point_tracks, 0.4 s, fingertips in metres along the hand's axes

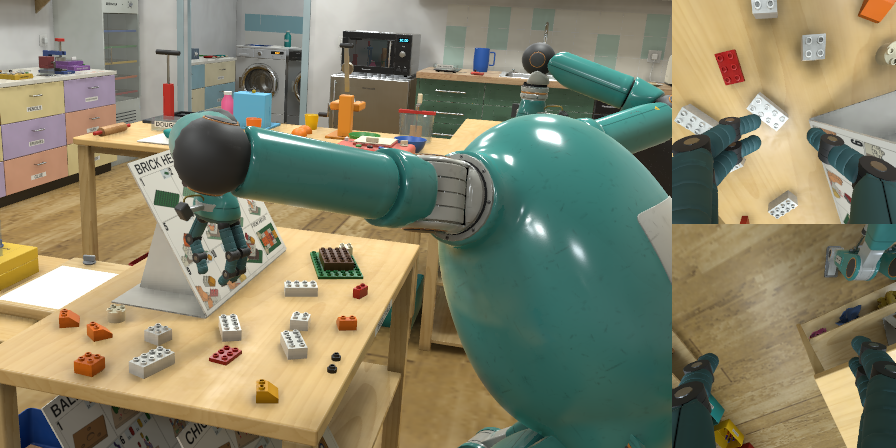R 433 -138 1674, -6 96 27, -61 18 -77, 126, tips 0 -75 146, 12 74 147, -12 74 147. L -201 78 1220, -5 96 28, -78 -21 59, 45, tips 0 31 145, 12 -30 146, -12 -30 146. Base. Camera 1251, 5 -96 -28
0: (531.0, 110.2, 1.641)
1: (536.7, 159.0, 1.730)
2: (510.6, 166.6, 1.618)
3 thumb: (0.000, -0.075, 0.146)
4 index: (0.012, 0.074, 0.147)
5 middle: (-0.012, 0.074, 0.147)
10: (215.1, 199.9, 1.187)
11: (201.5, 264.7, 1.239)
12: (228.0, 274.4, 1.202)
13 thumb: (0.000, 0.031, 0.145)
14 index: (0.012, -0.030, 0.146)
15 middle: (-0.012, -0.030, 0.146)
base: (0.000, 0.000, 0.000)

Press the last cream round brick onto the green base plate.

0: (530.8, 110.1, 1.641)
1: (536.6, 158.9, 1.731)
2: (510.4, 166.5, 1.618)
10: (146.5, 204.3, 1.183)
11: (139.3, 268.1, 1.240)
12: (156.1, 279.9, 1.192)
